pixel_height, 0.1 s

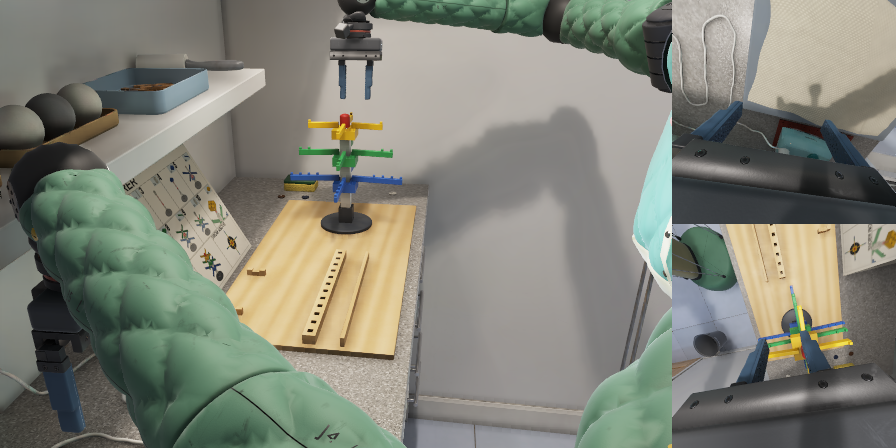R 38 284 1391, -3 99 -14, -98 -1 17, 44. L -250 398 523, 0 100 0, -14 0 -99, 110. Base. Camera 642, -1 40 92, 100 2 0

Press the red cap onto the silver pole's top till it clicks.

R363093367500500500500 L101379245 B500500500
